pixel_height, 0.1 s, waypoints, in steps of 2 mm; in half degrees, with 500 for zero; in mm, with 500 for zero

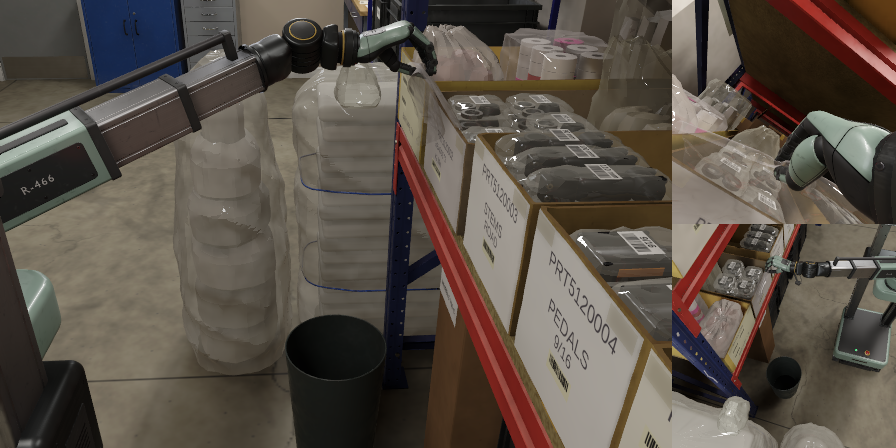R 167 277 1106, 77 64 6, 64 -77 5, 0, tips 15 36 123, 21 49 125, 4 45 124, -12 51 121. Camera 1550, 0 48 88, 100 -1 0

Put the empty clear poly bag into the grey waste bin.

R396064636500492499501t501507498i500495498m500498499r500499500
